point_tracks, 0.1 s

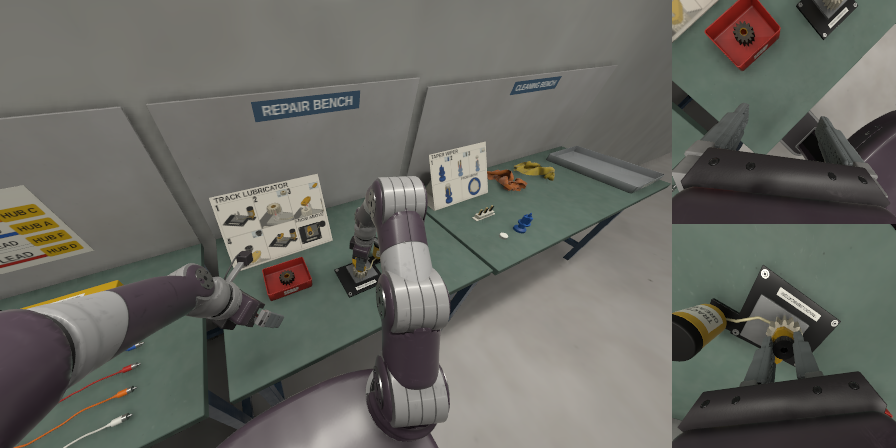R 94 146 821, 0 74 67, -37 62 -69, 28. L -179 207 535, 24 47 85, 87 29 -41, 94. Base. Camera 737, 0 -74 -67
0: (363.2, 240.2, 0.741)
1: (362.4, 258.1, 0.838)
2: (358.7, 267.8, 0.805)
10: (227.6, 300.7, 0.434)
11: (278.2, 320.8, 0.512)
12: (243.3, 299.5, 0.559)
base: (0.000, 0.000, 0.000)

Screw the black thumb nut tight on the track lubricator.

0: (363.2, 240.1, 0.741)
1: (362.5, 261.2, 0.827)
2: (358.7, 264.1, 0.817)
10: (227.5, 300.9, 0.433)
11: (278.2, 320.9, 0.512)
12: (243.3, 299.6, 0.558)
